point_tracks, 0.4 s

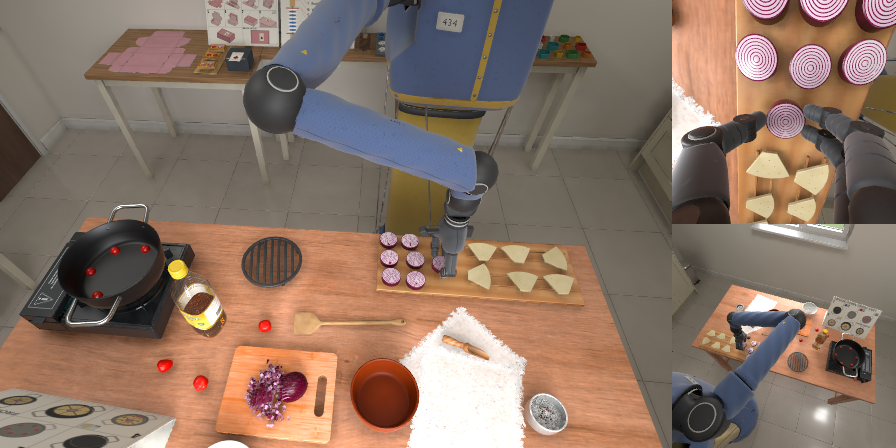R 298 107 1093, 2 65 76, 3 -76 65, 46, tips 0 -34 176, 15 34 178, -15 35 178. Base. Camera 970, -3 -64 -77
0: (450.0, 234.6, 1.001)
1: (443.1, 271.3, 1.071)
2: (439.5, 251.8, 1.114)
3: (0.000, -0.034, 0.176)
4: (0.015, 0.034, 0.178)
5: (-0.015, 0.035, 0.178)
base: (0.000, 0.000, 0.000)

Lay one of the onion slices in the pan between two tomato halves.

0: (427.6, 222.7, 0.966)
1: (423.2, 259.6, 1.040)
2: (419.6, 244.4, 1.074)
3: (0.000, -0.030, 0.175)
4: (0.015, 0.031, 0.177)
5: (-0.015, 0.032, 0.177)
base: (0.000, 0.000, -0.001)
